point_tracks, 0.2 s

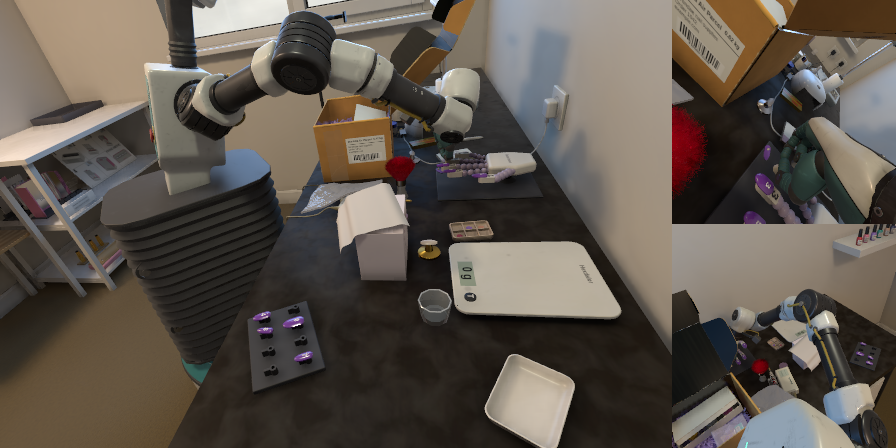R 275 -165 890, 28 77 58, -3 -59 80, 0, tips 17 40 106, 19 51 108, 6 44 68, -10 41 61, -22 40 55. Base. Camera 1195, -16 -82 -55
0: (439.7, 111.9, 0.820)
1: (446.1, 159.0, 0.881)
2: (443.9, 155.5, 0.898)
3: (0.017, 0.040, 0.106)
4: (0.019, 0.051, 0.108)
5: (0.006, 0.044, 0.068)
6: (-0.010, 0.041, 0.061)
7: (-0.022, 0.040, 0.055)
base: (0.000, 0.000, 0.000)

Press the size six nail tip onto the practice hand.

0: (434.4, 111.2, 0.832)
1: (443.3, 157.8, 0.889)
2: (441.2, 154.5, 0.906)
3: (0.017, 0.035, 0.106)
4: (0.018, 0.058, 0.108)
5: (0.006, 0.043, 0.071)
6: (-0.010, 0.041, 0.063)
7: (-0.022, 0.040, 0.057)
